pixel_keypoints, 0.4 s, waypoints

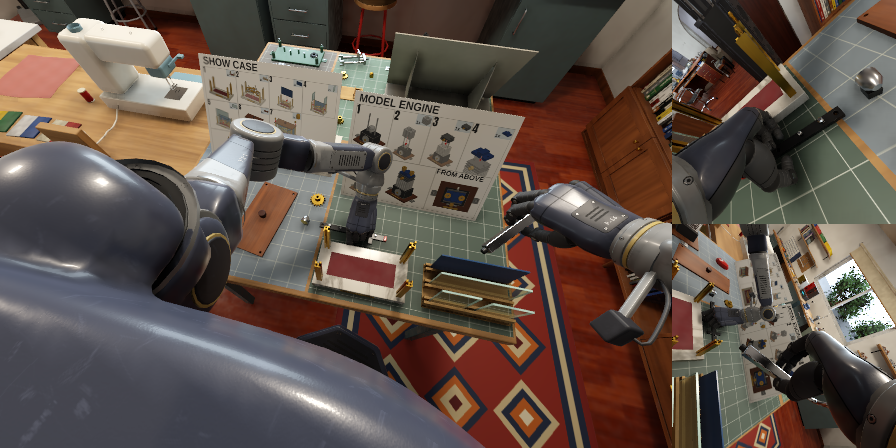R 307 1 434, 11 11 99, -60 -79 15, 11, tips 15 33 125, 23 60 125, 6 58 125, -10 43 56, -22 42 51. L 52 27 786, -1 47 88, 25 -85 46, 16, tips 17 -25 107, 17 -68 108, 6 -44 74, -10 -40 66, -22 -39 60. Base. Head 29 62. Camera 705, 1 -47 -88

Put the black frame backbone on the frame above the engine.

R742483499688506501679492497t499520492i499492497m499488494r500499500l500500500 L519483500518507498515519503t500495500i500505500m500500500l500500500 B500500500
